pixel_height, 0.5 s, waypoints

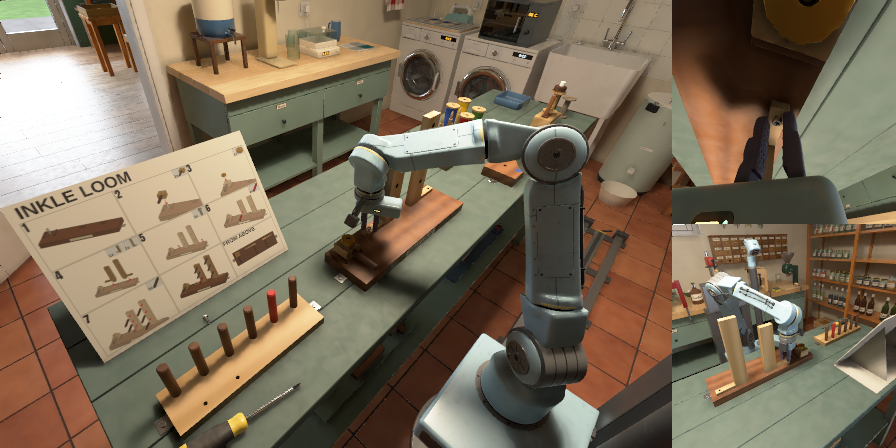R 103 547 646, 4 100 3, -96 3 27, 17. Camera 601, 3 65 76, 100 -5 0

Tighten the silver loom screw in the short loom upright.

R366224053501519500483
